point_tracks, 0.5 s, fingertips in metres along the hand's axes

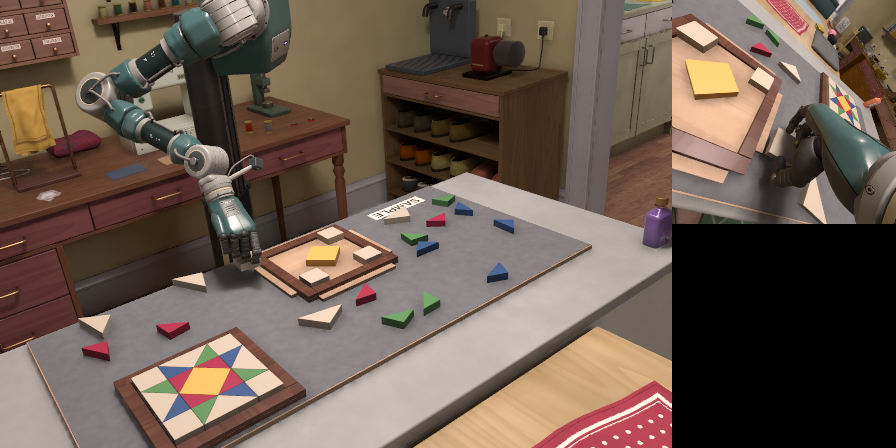R -184 76 1327, 9 90 42, 51 32 -80, 25, tips 16 19 107, 17 74 108, 6 44 66, -10 41 59, -22 41 53. Base. Camera 664, -9 -90 -42
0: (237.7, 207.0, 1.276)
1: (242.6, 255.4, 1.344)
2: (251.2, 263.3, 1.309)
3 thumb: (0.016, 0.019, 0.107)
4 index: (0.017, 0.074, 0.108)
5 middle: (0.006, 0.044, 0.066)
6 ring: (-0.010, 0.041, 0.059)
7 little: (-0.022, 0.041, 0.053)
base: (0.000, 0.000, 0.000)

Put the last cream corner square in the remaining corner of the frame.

0: (269.3, 192.5, 1.316)
1: (273.6, 241.5, 1.379)
2: (280.6, 246.0, 1.356)
3 thumb: (0.016, 0.022, 0.106)
4 index: (0.017, 0.071, 0.107)
7 little: (-0.021, 0.041, 0.053)
